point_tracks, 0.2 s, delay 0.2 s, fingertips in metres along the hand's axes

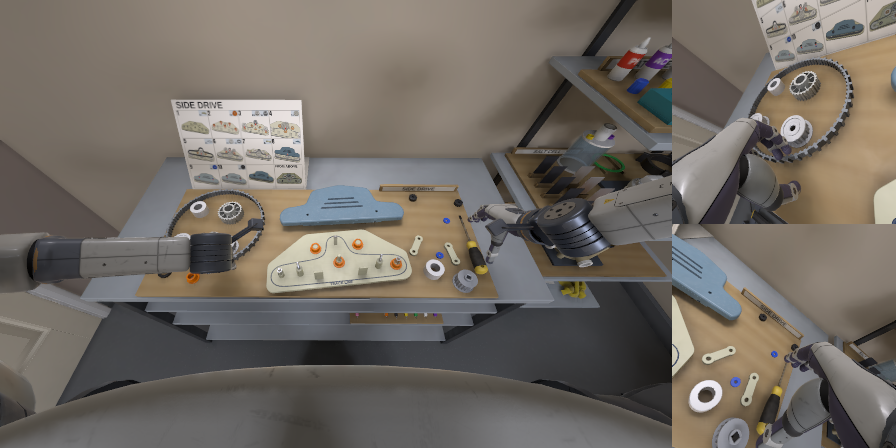R 360 34 608, 0 58 81, 0 -81 58, 96, tips 15 -12 123, 21 106 124, 4 106 125, -13 107 122, -28 104 102. L -293 95 664, -1 58 82, 69 59 -41, 37, tips 15 -21 124, 24 -72 125, 6 -73 125, -10 -40 66, -22 -39 60. Base. Head 0 54. Camera 676, 0 -58 -81
0: (508.5, 205.7, 0.510)
1: (489.1, 257.7, 0.574)
2: (472.9, 217.9, 0.641)
3 thumb: (0.015, -0.012, 0.123)
4 index: (0.021, 0.106, 0.124)
5 middle: (0.004, 0.106, 0.125)
6 ring: (-0.013, 0.107, 0.122)
7 little: (-0.028, 0.104, 0.102)
10: (207.9, 234.4, 0.566)
11: (231.8, 265.3, 0.652)
12: (221.2, 251.6, 0.675)
13 thumb: (0.015, -0.021, 0.124)
14 index: (0.024, -0.072, 0.125)
15 middle: (0.006, -0.073, 0.125)
16 ring: (-0.010, -0.040, 0.066)
17 little: (-0.022, -0.039, 0.060)
base: (0.000, 0.000, 0.000)
head: (-0.001, 0.951)

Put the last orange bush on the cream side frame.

10: (177.6, 239.6, 0.557)
11: (208.7, 267.8, 0.647)
12: (193.3, 258.5, 0.663)
14 index: (0.024, -0.073, 0.125)
17 little: (-0.021, -0.039, 0.060)
head: (-0.003, 0.950)
